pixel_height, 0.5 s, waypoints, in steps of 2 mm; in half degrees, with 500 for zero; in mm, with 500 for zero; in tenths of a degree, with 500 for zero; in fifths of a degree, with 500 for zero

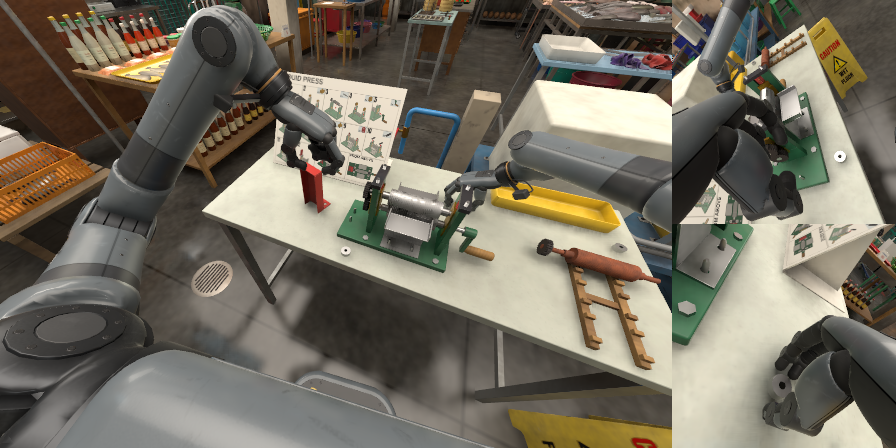R 380 494 488, 0 100 0, -78 0 63, 38, tips 17 20 124, 26 74 125, 6 74 124, -13 40 66. L -41 272 366, 0 100 -1, -99 0 14, 17, tips 17 -23 108, 26 -70 109, 6 -44 75, -13 -40 67. Base. Head 14 50. Camera 1311, 0 77 64, 100 0 0

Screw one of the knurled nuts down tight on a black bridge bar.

R458204409500500500479t500509500i499490500m500491500r500500500 L314169519500500500499t500500500i501500500m500501500r500500500 B500500500
